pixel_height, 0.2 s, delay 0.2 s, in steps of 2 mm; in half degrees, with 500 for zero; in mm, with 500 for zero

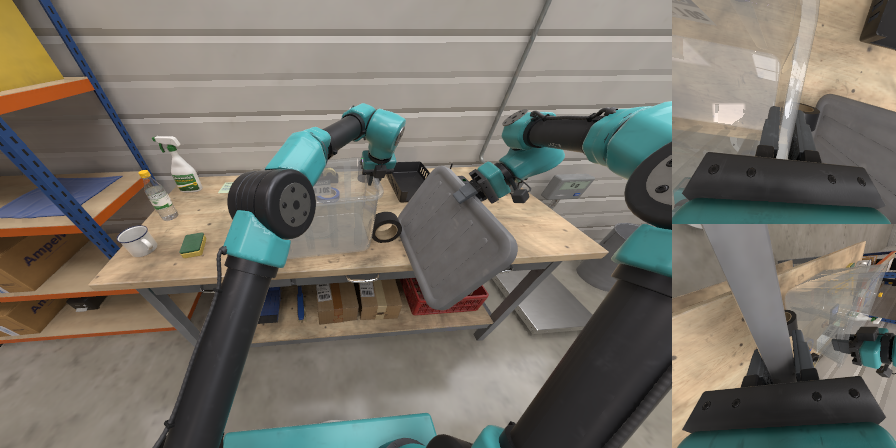R 352 355 518, -71 70 -3, -70 -71 -7, 22. L 124 370 663, -4 94 34, 100 1 9, 14. Camera 1510, 0 65 76, 100 0 0

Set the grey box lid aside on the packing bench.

R474195583500503500478 L366183560501501509486
